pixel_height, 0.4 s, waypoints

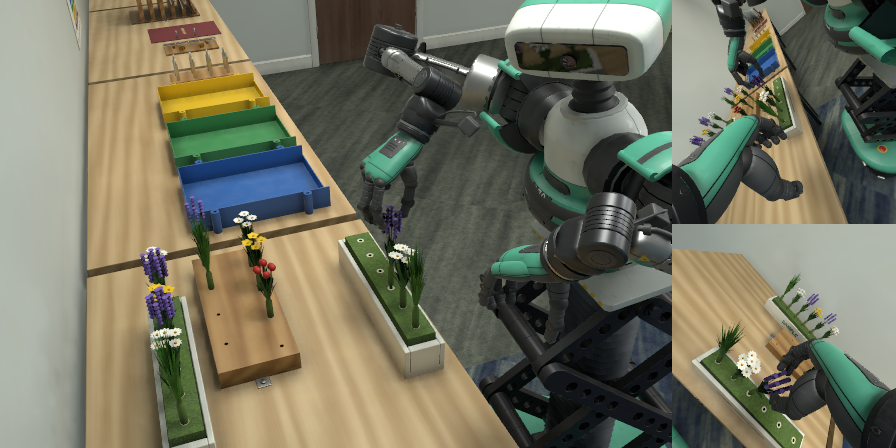R 62 580 949, 0 100 0, -85 0 -53, 35, tips 15 21 124, 24 71 125, 7 71 125, -10 43 56, -22 42 51. L 225 577 678, -1 100 0, 46 1 -89, 68, tips 15 -5 124, 21 -88 125, 4 -88 126, -13 -89 121, -27 -88 109. Base. Camera 807, -3 53 85, 100 5 0

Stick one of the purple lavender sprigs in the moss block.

R389220218500500499486t501511498i499495499m500495499r500499500l500500500 L527313230500500500501t500500500i500499500m500500500r500500500 B500500500
